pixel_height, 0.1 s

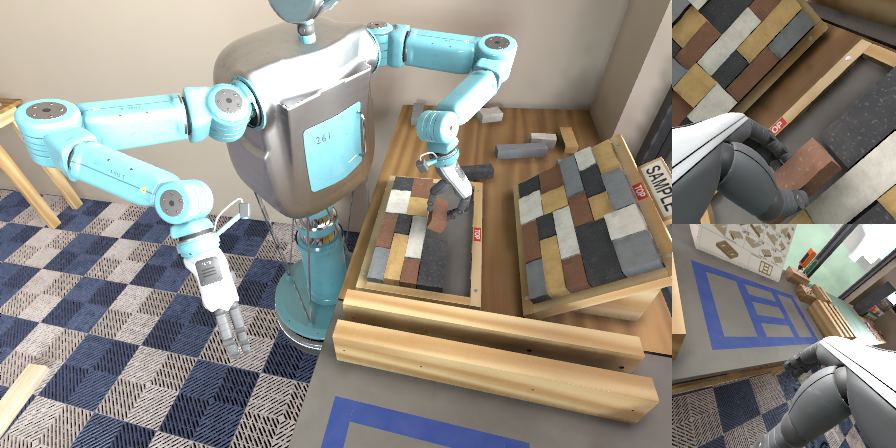R -228 551 381, 0 100 0, 33 0 -94, 96, tips 15 -12 123, 21 106 124, 4 106 125. L 197 641 731, -35 93 10, -89 -37 27, 30, tips 15 -23 124, 21 -69 125, 5 -69 125. Base. Camera 715, -7 67 74, 100 10 0

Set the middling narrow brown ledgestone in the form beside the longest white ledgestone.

R236319164 L439214057499501499485t503471490i500517495m500512495 B500500500
